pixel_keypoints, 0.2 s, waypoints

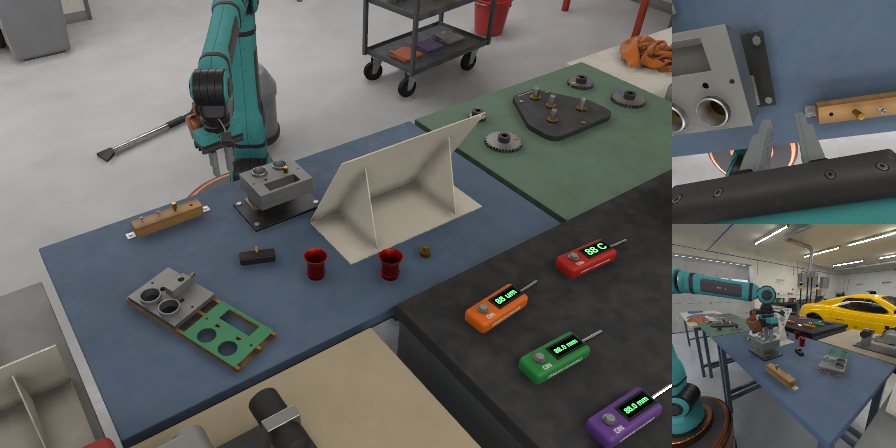R -284 -138 1612, 2 79 61, -79 38 -47, 27. Base. Camera 1030, 0 -78 -62

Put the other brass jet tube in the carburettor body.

R351369498368426499348437497 B500500500
